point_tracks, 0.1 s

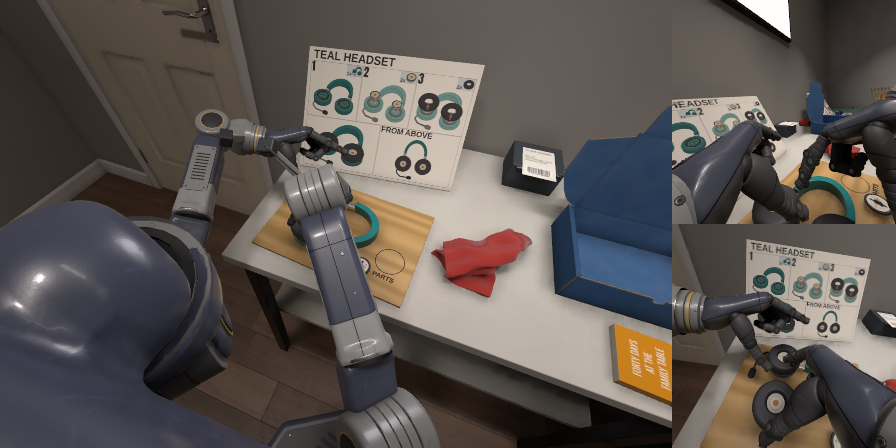R -52 -44 633, -39 36 85, 57 -63 53, 96, tips 15 -12 123, 23 105 125, 6 107 125, -10 40 66, -21 40 59. L -26 -117 658, 67 69 27, -74 66 14, 72, tips 15 12 123, 15 -106 124, 6 -44 74, -10 -40 66, -22 -39 60. Base. Camera 1341, 0 -63 -78
0: (331.8, 172.5, 0.531)
1: (291.4, 219.2, 0.602)
2: (326.1, 186.0, 0.663)
3: (0.015, -0.012, 0.123)
4: (0.023, 0.105, 0.125)
5: (0.006, 0.107, 0.125)
6: (-0.010, 0.040, 0.066)
7: (-0.021, 0.040, 0.059)
10: (282.7, 124.8, 0.625)
11: (307.4, 182.9, 0.664)
12: (338.7, 153.4, 0.651)
13: (0.015, 0.012, 0.123)
14: (0.015, -0.106, 0.124)
15: (0.006, -0.044, 0.074)
16: (-0.010, -0.040, 0.066)
17: (-0.022, -0.039, 0.060)
base: (0.000, 0.000, 0.000)

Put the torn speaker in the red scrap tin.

0: (336.3, 168.9, 0.528)
1: (294.3, 215.4, 0.599)
2: (328.8, 182.3, 0.660)
4: (0.023, 0.106, 0.124)
7: (-0.022, 0.040, 0.059)
10: (282.7, 124.8, 0.625)
11: (307.4, 182.8, 0.664)
12: (338.6, 153.5, 0.651)
17: (-0.021, -0.039, 0.060)
